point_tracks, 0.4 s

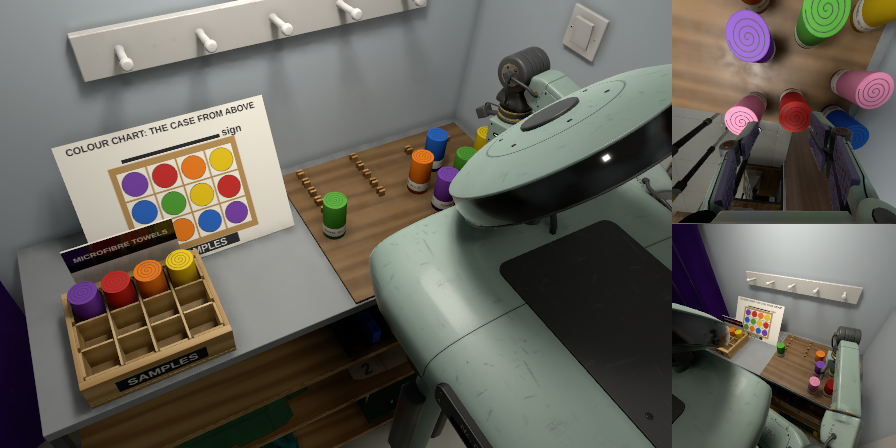R 352 -102 1158, 4 73 68, 80 -43 42, 64. Base. Camera 1709, 2 -68 -73
0: (510.2, 127.1, 1.077)
1: (486.5, 182.9, 1.141)
2: (512.9, 167.5, 1.176)
base: (0.000, 0.000, 0.000)

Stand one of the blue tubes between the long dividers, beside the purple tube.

0: (545.9, 121.0, 1.101)
1: (523.5, 177.1, 1.162)
2: (544.7, 159.9, 1.202)
